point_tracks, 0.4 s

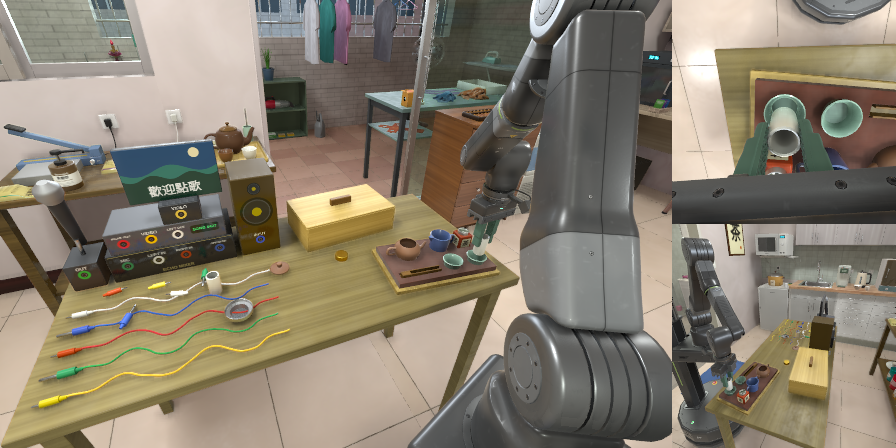R 381 40 835, -1 84 54, -90 22 -37, 29. Base. Camera 574, 1 -84 -54
0: (494.5, 197.6, 0.771)
1: (488.4, 236.3, 0.844)
2: (474.6, 240.8, 0.826)
base: (0.000, 0.000, 0.000)

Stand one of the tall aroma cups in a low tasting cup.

0: (491.6, 207.5, 0.784)
1: (485.5, 244.7, 0.857)
2: (472.4, 249.2, 0.840)
